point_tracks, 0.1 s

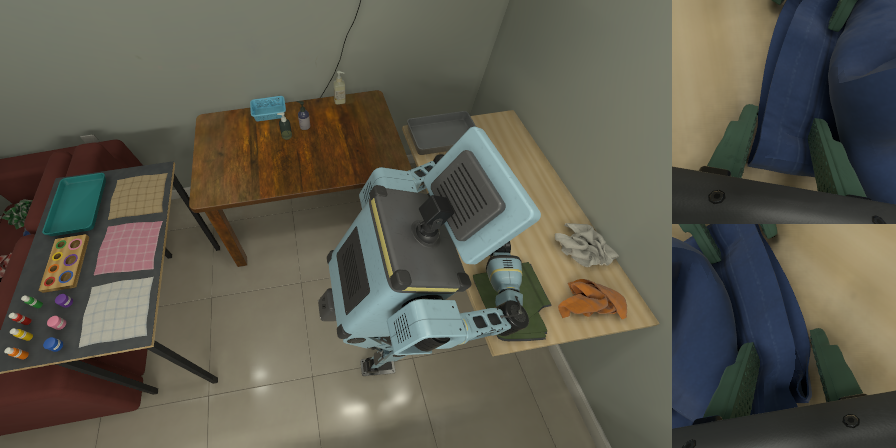R 676 85 1579, 19 -3 98, 90 39 -17, 43. L 704 -6 1637, -20 90 39, -97 -24 5, 43. Base. Camera 2207, -4 -55 -83
0: (492.6, 244.3, 1.461)
1: (479.1, 239.2, 1.584)
2: (492.8, 244.8, 1.573)
10: (496.3, 197.8, 1.590)
11: (479.8, 220.1, 1.638)
12: (493.2, 223.3, 1.635)
base: (0.000, 0.000, 0.000)

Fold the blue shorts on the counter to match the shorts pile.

0: (492.3, 244.3, 1.464)
1: (479.0, 239.5, 1.586)
2: (492.1, 244.9, 1.577)
10: (495.9, 198.3, 1.592)
11: (479.4, 220.5, 1.641)
12: (492.6, 223.7, 1.638)
